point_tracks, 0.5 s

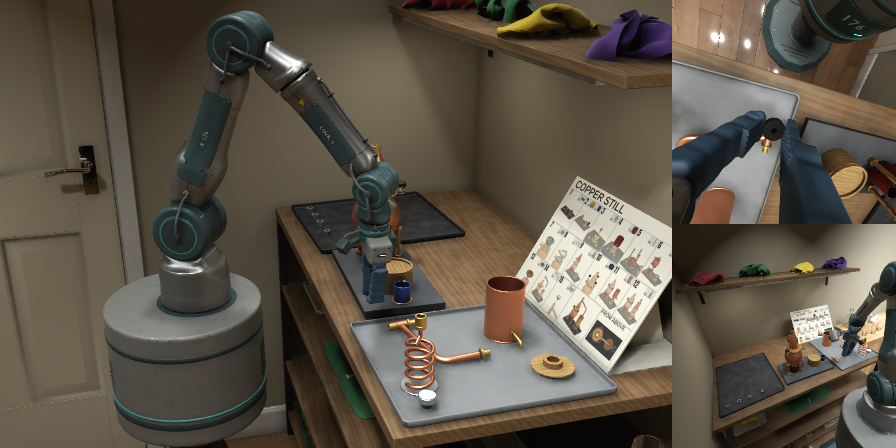R 74 139 1636, -1 86 51, -23 -50 84, 24. Base. Camera 825, -2 -93 -36
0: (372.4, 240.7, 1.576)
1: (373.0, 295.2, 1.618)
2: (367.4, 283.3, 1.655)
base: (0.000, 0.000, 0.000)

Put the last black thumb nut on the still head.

0: (374.2, 188.4, 1.630)
1: (373.8, 241.3, 1.677)
2: (369.6, 232.8, 1.706)
